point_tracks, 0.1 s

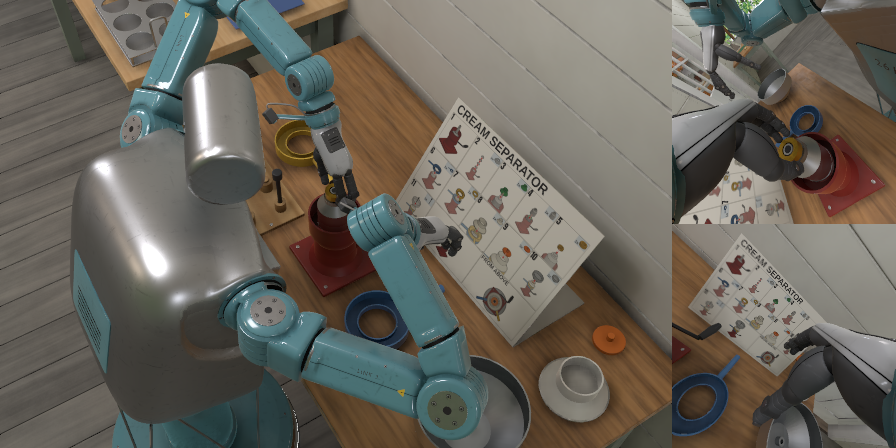R 145 63 1295, 1 60 80, 86 -41 30, 96, tips 15 -12 123, 21 106 124, 4 106 125. L -5 -66 1447, 0 60 80, -53 -68 51, 44, tips 15 -17 124, 21 -76 125, 4 -76 125. Base. Camera 1333, -1 -61 -80
0: (425.4, 216.8, 1.199)
1: (391.2, 274.1, 1.277)
2: (447.2, 245.4, 1.312)
3: (0.015, -0.012, 0.123)
4: (0.021, 0.106, 0.124)
5: (0.004, 0.106, 0.125)
10: (332.1, 145.6, 1.351)
11: (323.7, 177.5, 1.463)
12: (341.3, 199.4, 1.430)
13: (0.015, -0.017, 0.124)
14: (0.021, -0.076, 0.125)
15: (0.004, -0.076, 0.125)
base: (0.000, 0.000, 0.000)

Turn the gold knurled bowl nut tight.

0: (425.6, 216.9, 1.200)
1: (391.5, 274.1, 1.278)
2: (447.5, 245.5, 1.312)
10: (332.3, 145.6, 1.351)
11: (319.9, 180.7, 1.459)
12: (345.9, 196.7, 1.434)
